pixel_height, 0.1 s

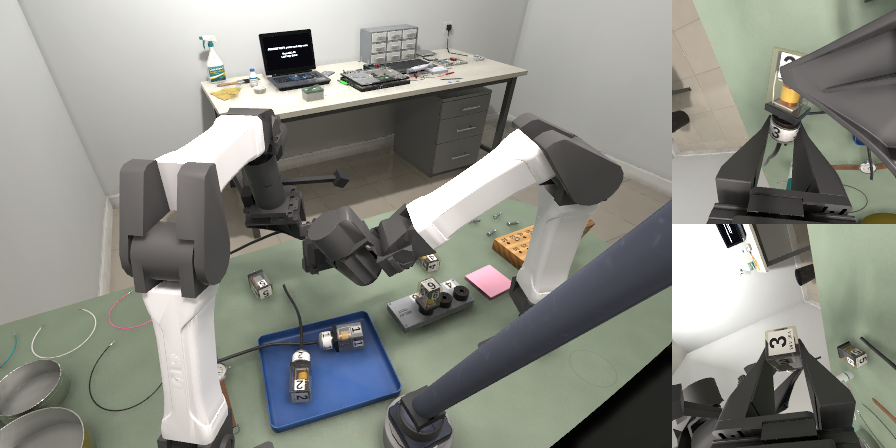R -15 447 597, -47 29 83, 2 95 -32, 34. L -77 452 605, 7 97 22, -3 22 -97, 31. Camera 611, -1 59 81, 100 2 0

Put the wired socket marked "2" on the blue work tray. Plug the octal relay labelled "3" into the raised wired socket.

R333227166499504497490 L302228160500498500490
